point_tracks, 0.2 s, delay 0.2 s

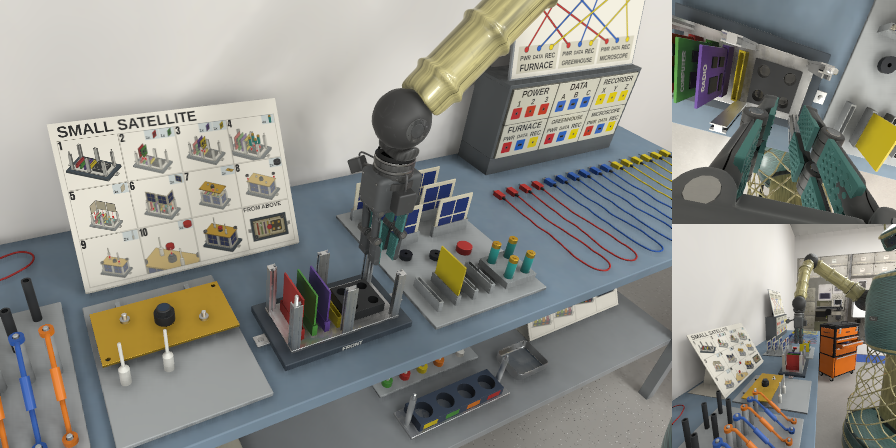R 73 36 938, -10 82 57, 87 -20 44, 24. Camera 1518, 9 -81 -57
0: (389.3, 183.4, 0.869)
1: (367.5, 247.4, 0.928)
2: (389.4, 241.6, 0.947)

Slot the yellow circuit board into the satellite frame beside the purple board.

0: (440.7, 176.9, 0.903)
1: (416.8, 239.1, 0.962)
2: (437.1, 233.5, 0.981)
